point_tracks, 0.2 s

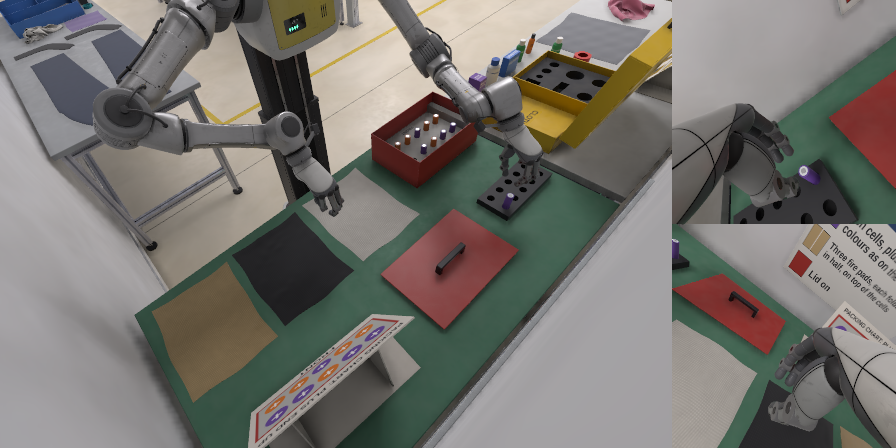R -21 -53 959, 11 61 79, 65 55 -52, 30, tips 15 27 134, 26 73 135, 6 74 135, -11 43 71. L 504 -136 996, 10 59 80, -65 -57 51, 28, tips 15 -29 134, 26 -72 136, 7 -73 135, -11 -43 71. Base. Camera 1727, -11 -60 -79
0: (321.1, 172.2, 0.865)
1: (321.7, 198.9, 0.972)
2: (333.3, 208.5, 0.946)
3: (0.015, 0.027, 0.134)
4: (0.026, 0.073, 0.135)
5: (0.006, 0.074, 0.135)
6: (-0.011, 0.043, 0.071)
10: (525.7, 142.6, 0.900)
11: (504.3, 171.3, 1.008)
12: (519.4, 179.5, 0.984)
13: (0.015, -0.029, 0.134)
14: (0.026, -0.072, 0.136)
15: (0.007, -0.073, 0.135)
16: (-0.011, -0.043, 0.071)
base: (0.000, 0.000, 0.000)

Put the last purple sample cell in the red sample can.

0: (321.1, 172.1, 0.865)
1: (321.6, 198.8, 0.972)
2: (333.3, 208.4, 0.946)
3: (0.014, 0.027, 0.134)
10: (524.7, 154.9, 0.924)
11: (504.4, 181.9, 1.032)
12: (519.4, 190.2, 1.007)
